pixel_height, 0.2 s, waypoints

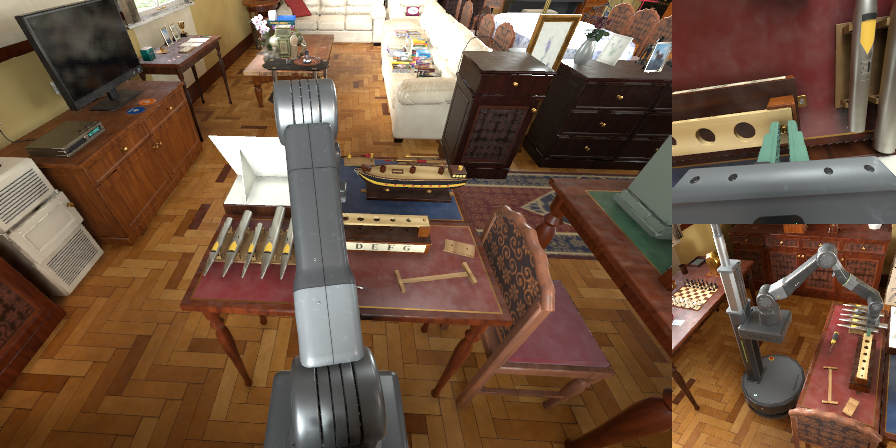R -24 675 768, 0 100 0, -99 0 10, 10. Base. Head 0 43. Camera 796, 0 68 73, 100 0 0

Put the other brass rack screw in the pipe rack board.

R328214120500549500491 B500500500
